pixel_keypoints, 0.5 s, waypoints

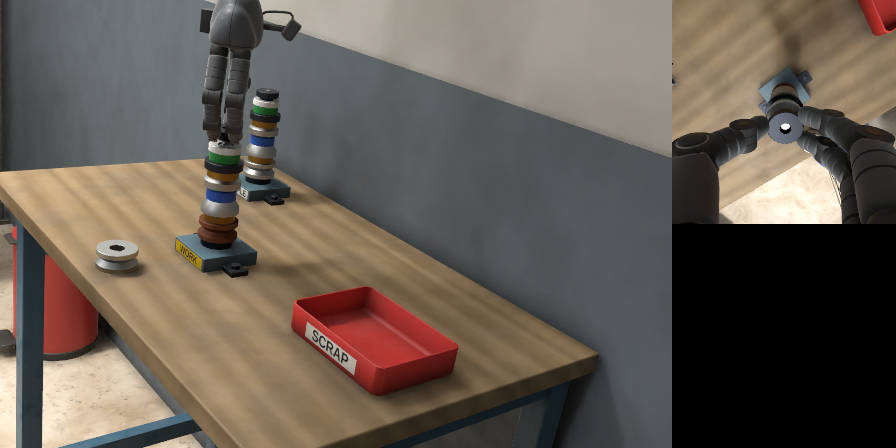R -152 -142 1156, -14 93 35, -6 34 -94, 29, tips 0 -27 176, 15 24 177, -15 25 178. Camera 497, 14 -93 -35

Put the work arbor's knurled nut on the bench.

R398220500382343488399352513t500515495i500491497m500489497
